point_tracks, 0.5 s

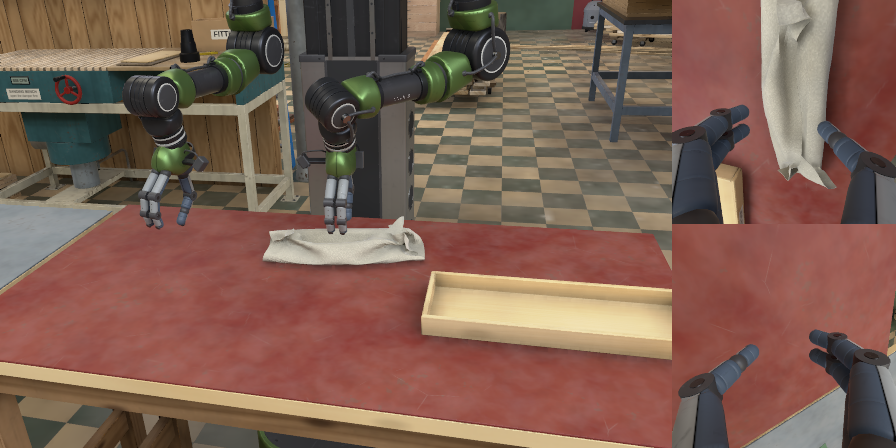R -323 -10 1189, -11 99 11, -46 5 -89, 55, tips 0 -37 145, 12 36 147, -12 36 147. L 12 -9 1192, 1 96 26, 22 -26 94, 75, tips 0 46 145, 12 -46 147, -12 -46 147. Base. Camera 559, -5 -91 -41
0: (172.7, 155.4, 1.175)
1: (180.7, 216.8, 1.222)
2: (153.4, 218.4, 1.155)
3: (0.000, -0.037, 0.145)
4: (0.012, 0.036, 0.147)
5: (-0.012, 0.036, 0.147)
10: (340.6, 156.6, 1.161)
11: (346.4, 212.3, 1.237)
12: (335.8, 224.7, 1.148)
13: (0.000, 0.046, 0.145)
14: (0.012, -0.046, 0.147)
15: (-0.012, -0.046, 0.147)
base: (0.000, 0.000, 0.000)

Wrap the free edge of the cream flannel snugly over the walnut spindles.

0: (199.1, 160.1, 1.174)
1: (206.6, 220.0, 1.222)
2: (180.2, 222.1, 1.178)
3: (0.000, -0.028, 0.145)
4: (0.012, 0.027, 0.146)
5: (-0.012, 0.028, 0.146)
10: (350.8, 154.5, 1.154)
11: (351.3, 211.5, 1.220)
12: (357.5, 220.7, 1.158)
13: (0.000, 0.031, 0.145)
14: (0.012, -0.032, 0.146)
15: (-0.012, -0.032, 0.146)
